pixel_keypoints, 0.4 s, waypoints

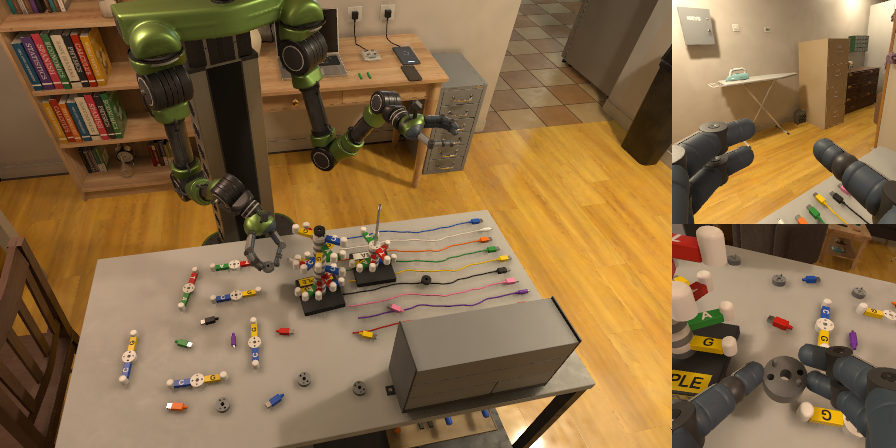R -189 109 1236, 24 95 -22, -88 12 -45, 27, tips 0 -23 145, 12 19 146, -12 23 146. L 333 -255 1288, 92 30 -24, -39 75 -54, 43, tips 0 31 145, 12 -30 146, -12 -30 146. Base. Camera 1837, 2 -70 -72

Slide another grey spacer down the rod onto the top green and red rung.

R446448546458505543448506550t500504499i500500500m500494498 L573352500610380498615356502t500500500i500500500m500501500 B500500500
